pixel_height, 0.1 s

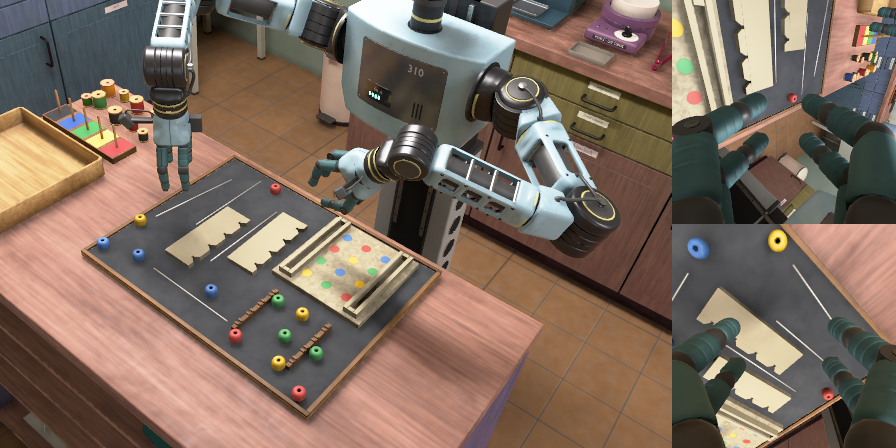R -239 807 1019, 0 100 1, -10 -1 99, 66, tips 19 -41 131, 19 41 131, -19 41 131, -19 -41 131. L 46 768 948, -56 71 43, -56 -71 43, 26, tips 19 21 131, 19 -21 132, -19 -21 132, -19 21 131. Base. Camera 949, 5 67 74, 100 -8 0

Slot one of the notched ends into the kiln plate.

R181193108499464500501t500500500i500500500m500500500r500500500 L326186181500500500499t500500500i500500500m500500500r500500500
